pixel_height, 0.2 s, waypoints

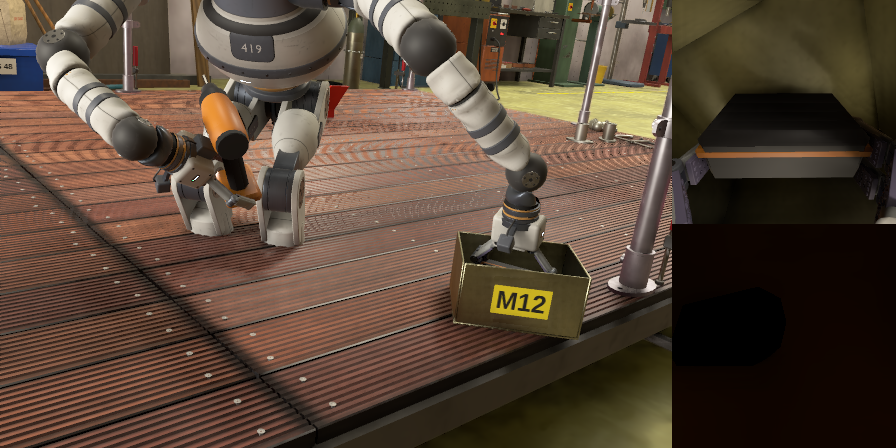R -148 311 1165, 65 39 65, 39 56 -73, 108. L 368 461 1122, 10 98 18, -86 -1 51, 111. Camera 502, 3 31 95, 100 -9 0

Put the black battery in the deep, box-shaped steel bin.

R240177193499500501485 L510285040500500500509
